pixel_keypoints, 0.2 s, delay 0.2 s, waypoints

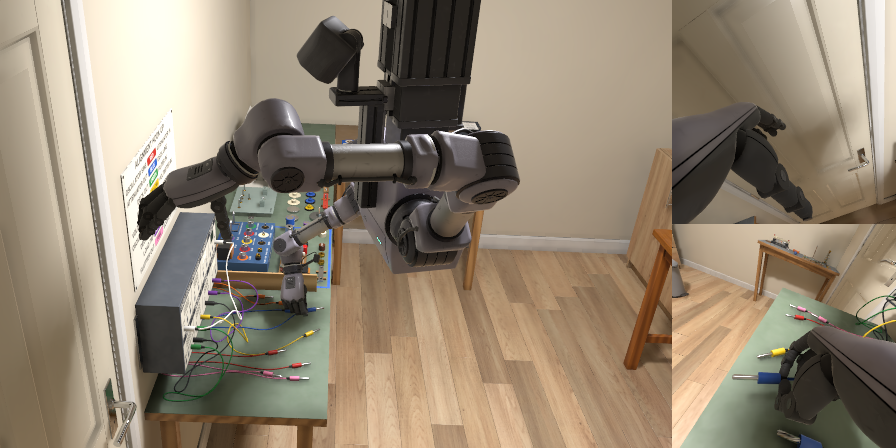R -101 295 2158, 24 86 44, -12 48 -87, 0, tips 15 37 107, 21 52 108, 5 43 70, -11 40 62, -27 37 56. L -227 5 1008, -21 79 58, 98 14 17, 96, tips 15 12 123, 26 -105 124, 5 -106 125, -16 -106 122, -40 -102 103. Base. Camera 2103, 4 -88 -47

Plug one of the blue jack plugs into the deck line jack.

R449585487465628482463633483t501506498i499494497m500500497r500500497l500500498 L358405500389510500313496499 B500500500
